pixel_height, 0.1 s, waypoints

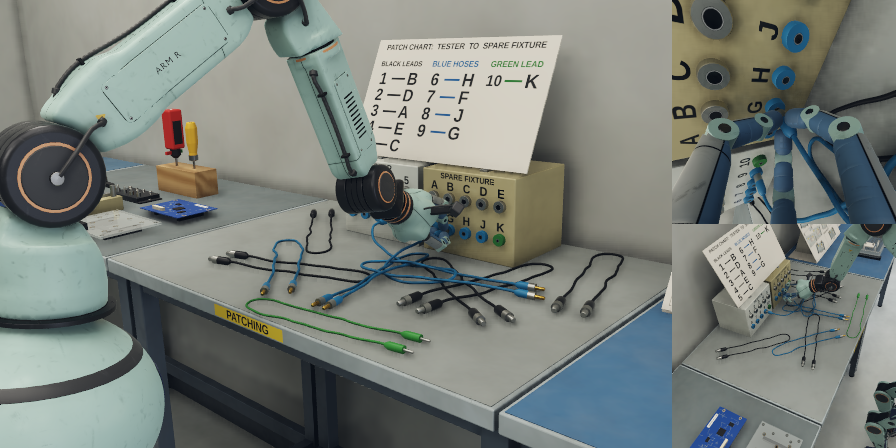R 174 361 1265, 54 48 69, -52 83 -17, 7, tips 0 -10 146, 11 3 144, -12 6 145. Base. Camera 415, -1 26 97, 100 4 0

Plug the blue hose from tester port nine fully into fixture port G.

R438231054500500500499t500499500i501501500m499501500 B500500500
